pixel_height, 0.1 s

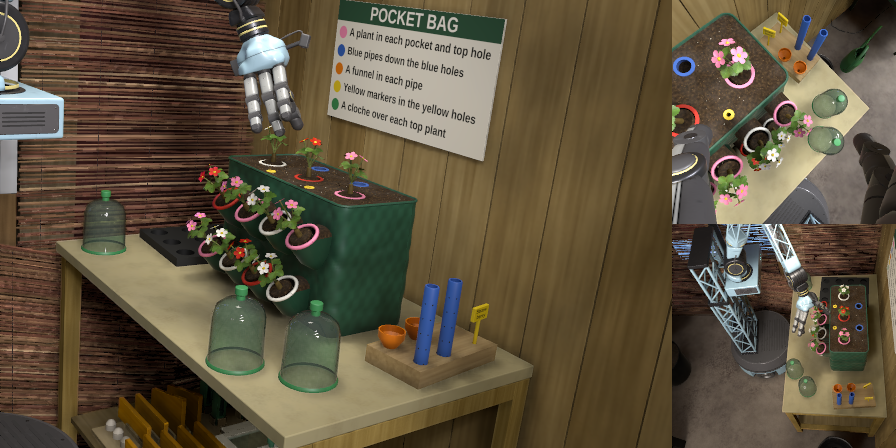R -69 249 1599, 45 88 -13, -15 -7 -99, 152, tips 0 -92 176, 30 125 157, 0 90 178, -30 123 158. Camera 682, 3 27 96, 99 -11 0

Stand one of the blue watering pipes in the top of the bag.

R285135406500500500500t500500500i500500501m500500500r500501499
